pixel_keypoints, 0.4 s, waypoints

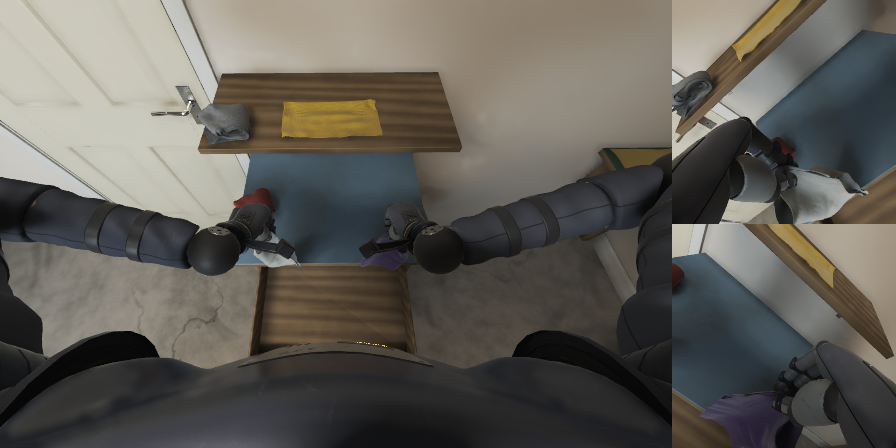R 130 22 615, -1 40 92, -8 -92 39, 0, tips 15 42 124, 21 59 125, 4 54 126, -12 50 122, -28 51 109. L -159 22 612, 1 39 92, -7 92 -39, 0, tips 15 -40 125, 23 -52 126, 4 -51 126, -13 -47 122, -27 -48 109. Base. Head 0 62. Camera 1601, 0 -47 -88

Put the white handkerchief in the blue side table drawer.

R563591543552609536552597535t501515494i500492497m501494497r500500500l500500500 L421592544434611536435598536t501482493i497513495m501506497r500500500l500499500 B500500500
